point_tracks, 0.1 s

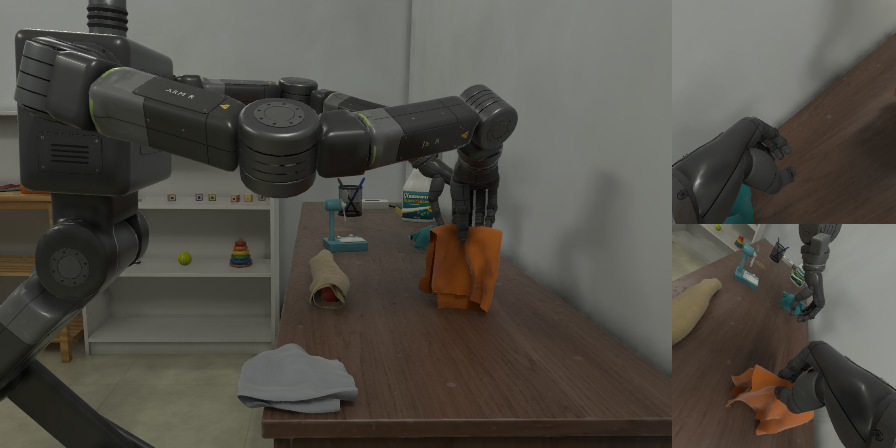R 211 15 911, 0 97 22, 16 -22 96, 0, tips 14 38 123, 21 52 126, 4 52 125, -12 47 122, -27 49 109. L 241 -6 1160, -2 99 13, -100 -3 7, 18, tips 15 -30 124, 21 -64 125, 4 -64 125, -12 -64 121, -28 -65 109. Base. Camera 1108, 1 -98 -18
0: (464.2, 160.5, 0.884)
1: (460.9, 233.4, 0.901)
2: (460.1, 230.6, 0.920)
3: (0.014, 0.038, 0.123)
4: (0.021, 0.052, 0.126)
5: (0.004, 0.052, 0.125)
6: (-0.012, 0.047, 0.122)
7: (-0.027, 0.049, 0.109)
10: (450.5, 163.7, 1.144)
11: (438.7, 219.9, 1.161)
12: (456.8, 220.4, 1.159)
13: (0.015, -0.030, 0.124)
14: (0.021, -0.064, 0.125)
15: (0.004, -0.064, 0.125)
16: (-0.012, -0.064, 0.121)
17: (-0.028, -0.065, 0.109)
base: (0.000, 0.000, 0.000)

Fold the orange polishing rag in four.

0: (466.3, 159.5, 0.868)
1: (462.6, 233.4, 0.888)
2: (463.4, 230.4, 0.907)
3: (0.017, 0.056, 0.116)
4: (0.020, 0.039, 0.121)
5: (0.005, 0.047, 0.123)
7: (-0.027, 0.050, 0.109)
10: (450.5, 163.7, 1.145)
11: (438.7, 219.9, 1.162)
12: (456.8, 220.4, 1.159)
14: (0.021, -0.064, 0.126)
15: (0.004, -0.064, 0.126)
